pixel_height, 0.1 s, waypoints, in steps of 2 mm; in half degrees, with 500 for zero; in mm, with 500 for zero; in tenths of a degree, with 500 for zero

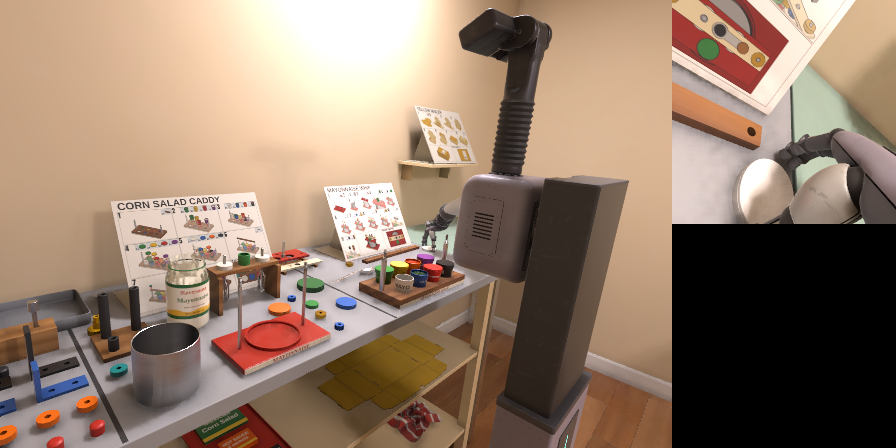R 436 449 1587, 0 100 0, -23 0 97, 74, tips 13 -4 105, 20 83 106, 5 82 106, -8 33 56. Base. Camera 1317, 1 23 97, 100 -6 0

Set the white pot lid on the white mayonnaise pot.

R428247431500500500500t500500500i500500500m500500500r500500500 B500500500
